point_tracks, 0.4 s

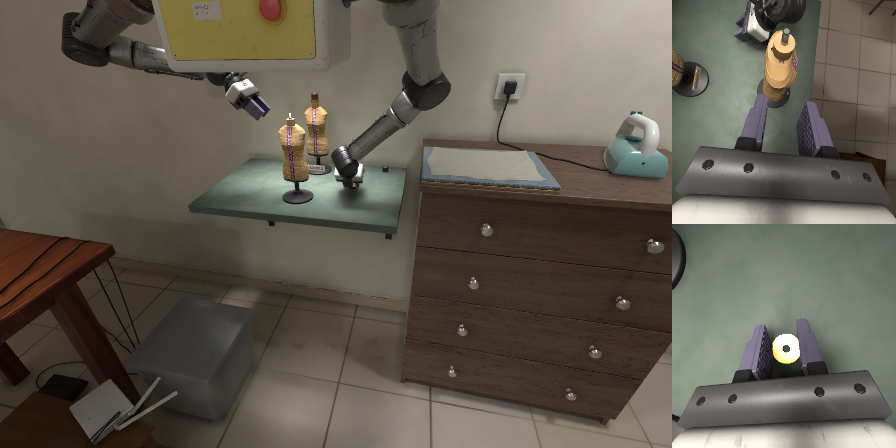R 62 -159 1230, 19 25 95, 97 10 -22, 29. L -234 -352 1042, 71 67 20, -25 51 -82, 35. Base. Camera 1340, -3 -86 -51
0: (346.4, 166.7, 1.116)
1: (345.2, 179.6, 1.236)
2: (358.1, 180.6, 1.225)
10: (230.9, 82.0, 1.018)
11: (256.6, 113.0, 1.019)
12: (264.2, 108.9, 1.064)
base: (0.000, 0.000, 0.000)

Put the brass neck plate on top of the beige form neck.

0: (344.0, 151.8, 1.081)
1: (343.4, 167.1, 1.199)
2: (355.2, 167.9, 1.189)
